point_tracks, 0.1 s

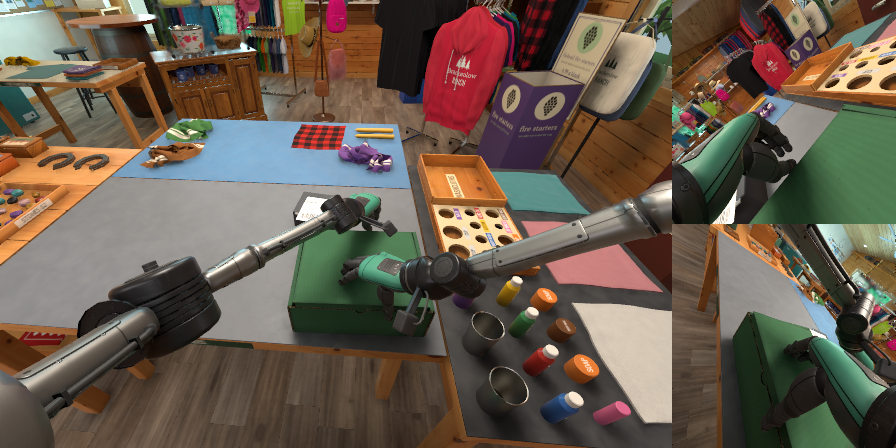R 60 149 577, -14 65 75, -75 -56 35, 96, tips 14 -12 123, 22 104 125, 4 107 125, -13 107 122, -28 104 102. L 96 -2 770, 16 50 85, -43 81 -39, 11, tips 16 -32 126, 21 -57 125, 4 -57 125, -13 -58 122, -28 -60 109. Base. Head 6 40. Camera 616, 0 -74 -67
0: (379.4, 264.1, 0.487)
1: (387.4, 314.9, 0.556)
2: (343.1, 277.9, 0.597)
3: (0.014, -0.012, 0.123)
4: (0.022, 0.104, 0.125)
5: (0.004, 0.107, 0.125)
6: (-0.013, 0.107, 0.122)
7: (-0.028, 0.104, 0.102)
10: (367.4, 197.0, 0.668)
11: (368.0, 226.9, 0.764)
12: (372.3, 217.8, 0.776)
13: (0.016, -0.032, 0.126)
14: (0.021, -0.057, 0.125)
15: (0.004, -0.057, 0.125)
16: (-0.013, -0.058, 0.122)
17: (-0.028, -0.060, 0.109)
base: (0.000, 0.000, 0.000)
head: (0.097, 0.701)

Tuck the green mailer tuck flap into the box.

0: (379.0, 266.7, 0.491)
1: (387.2, 317.0, 0.560)
2: (343.1, 280.0, 0.601)
3: (0.015, -0.012, 0.123)
4: (0.021, 0.104, 0.125)
5: (0.005, 0.106, 0.125)
6: (-0.013, 0.106, 0.122)
7: (-0.028, 0.104, 0.103)
10: (367.2, 197.7, 0.668)
11: (367.9, 227.4, 0.765)
12: (372.2, 218.3, 0.777)
13: (0.015, -0.032, 0.126)
14: (0.021, -0.057, 0.126)
16: (-0.013, -0.058, 0.121)
